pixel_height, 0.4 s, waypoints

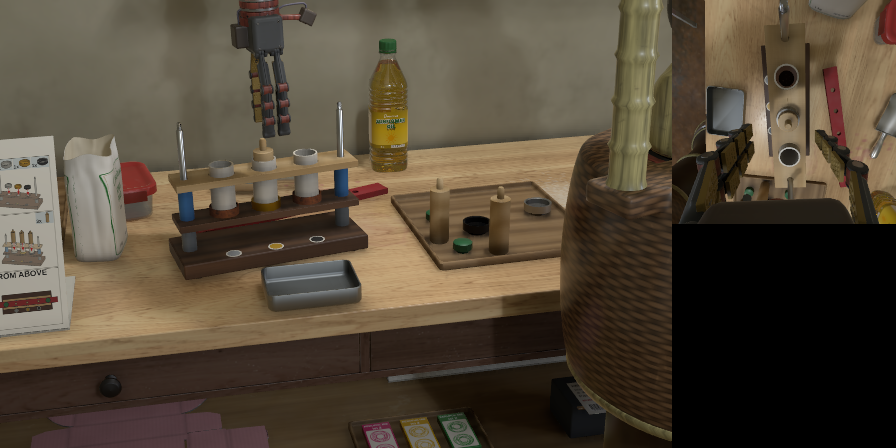R -128 497 1648, 2 100 -1, -35 2 94, 86. Camera 742, -1 39 92, 100 3 0

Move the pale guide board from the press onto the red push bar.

R262154182501500501500
